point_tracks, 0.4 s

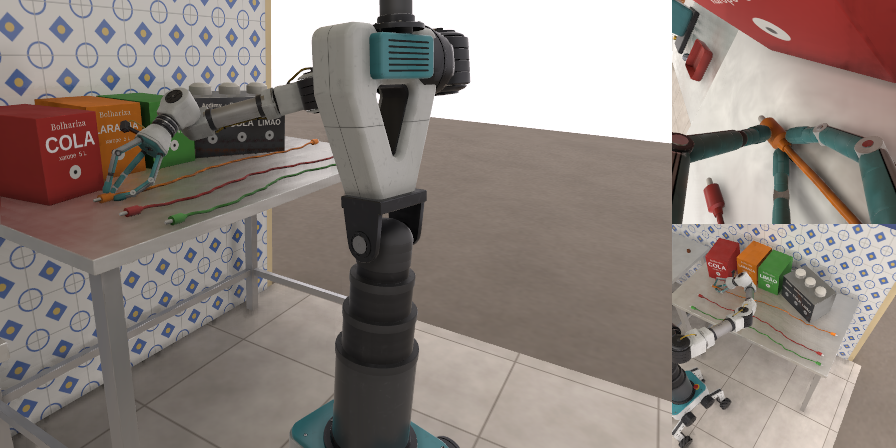R -515 -68 1170, -40 80 -44, 27 56 78, 15, tips 0 -21 200, 11 3 200, -10 2 200. Base. Camera 1178, 4 -94 -33
0: (141.9, 155.1, 1.223)
1: (107.9, 189.1, 1.156)
2: (117.2, 198.3, 1.184)
3: (0.000, -0.021, 0.200)
4: (0.011, 0.003, 0.200)
5: (-0.010, 0.002, 0.200)
base: (0.000, 0.000, 0.000)

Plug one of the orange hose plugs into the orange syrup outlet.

0: (139.6, 135.6, 1.206)
1: (107.3, 171.3, 1.145)
2: (112.8, 176.9, 1.161)
3: (0.000, -0.010, 0.197)
4: (-0.004, -0.004, 0.193)
5: (0.004, -0.004, 0.193)
